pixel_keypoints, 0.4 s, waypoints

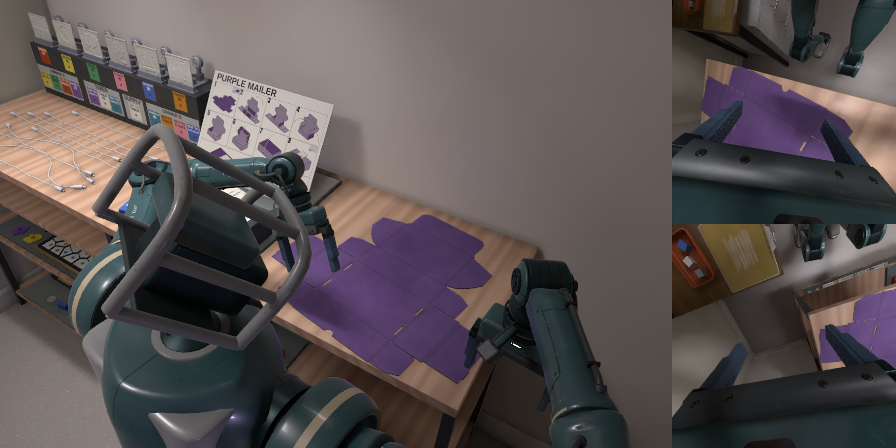R 263 241 797, -2 79 62, -78 -40 48, 110. L -50 87 1073, 24 95 21, -78 6 62, 110. Base. Camera 1726, 2 -79 -61

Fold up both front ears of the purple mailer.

R687653499 L448474533435527564475559572 B500500500
